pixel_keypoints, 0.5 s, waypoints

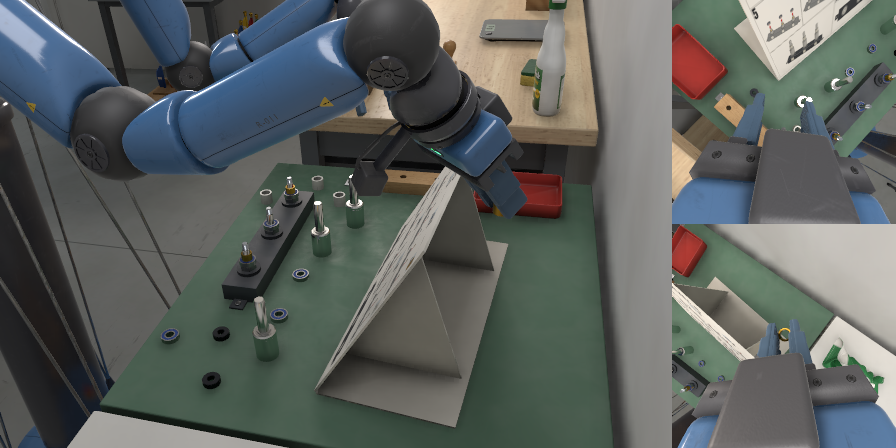R 167 -28 660, 55 51 65, 48 44 -76, 17. L 72 -211 1163, 24 97 -1, -95 23 -23, 50. Base. Camera 669, -7 -84 -54

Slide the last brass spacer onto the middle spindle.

R474360727524443693532453717 L524224500 B500500500
